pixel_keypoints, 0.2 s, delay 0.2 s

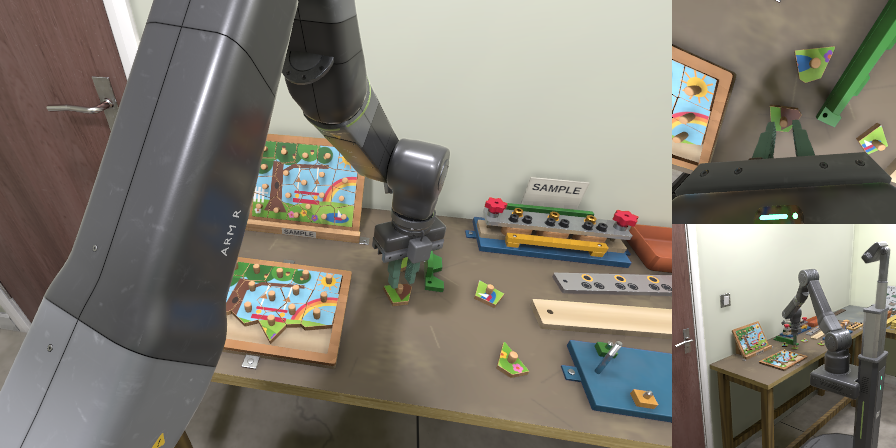R 120 98 681, -2 80 60, 93 -20 30, 23. Base. Camera 1331, 2 -80 -60

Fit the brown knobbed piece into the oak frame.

R571513516553592514573584514 B500500500
